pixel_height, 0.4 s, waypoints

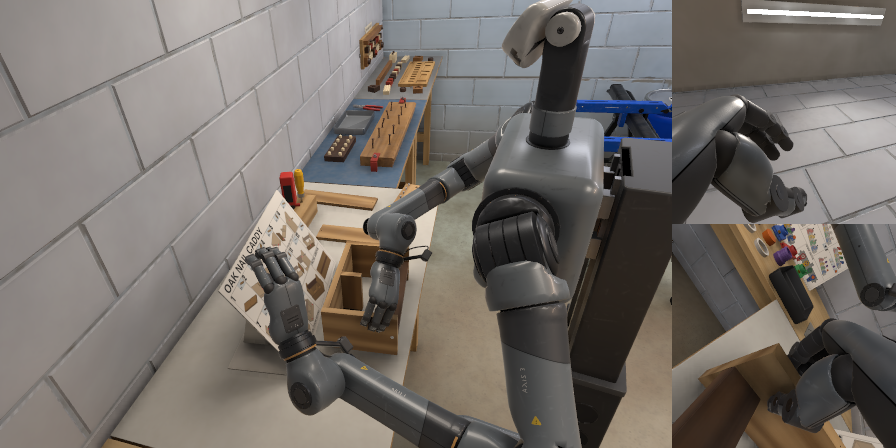R 29 783 728, -36 93 -8, -9 -12 -99, 9, tips 17 35 123, 25 61 125, 6 60 124, -14 59 121. L -167 508 617, -54 -8 84, -12 99 2, 41, tips 17 -18 123, 26 -76 125, 6 -76 124, -15 -77 121. Base. Camera 892, -5 57 82, 100 8 0

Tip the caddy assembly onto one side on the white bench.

R375327090508500499491t509547470i498470485m500484492r501491497 L267266384500500500501t500500500i500500500m500500500r500500500 B500500500
